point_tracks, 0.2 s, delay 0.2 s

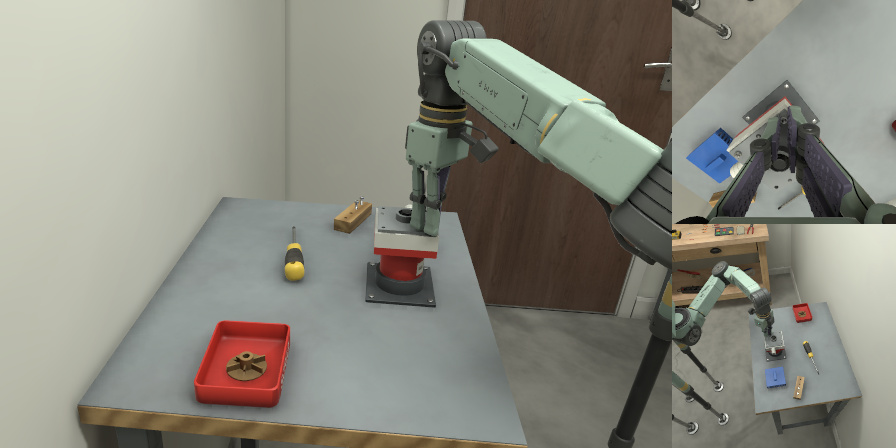R 139 -7 810, -4 90 43, -69 28 -66, 8. Base. Camera 473, 4 -90 -43
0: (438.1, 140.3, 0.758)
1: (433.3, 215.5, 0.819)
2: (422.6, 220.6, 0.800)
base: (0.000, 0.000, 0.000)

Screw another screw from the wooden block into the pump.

0: (438.2, 140.1, 0.759)
1: (436.3, 215.1, 0.820)
2: (420.4, 220.5, 0.800)
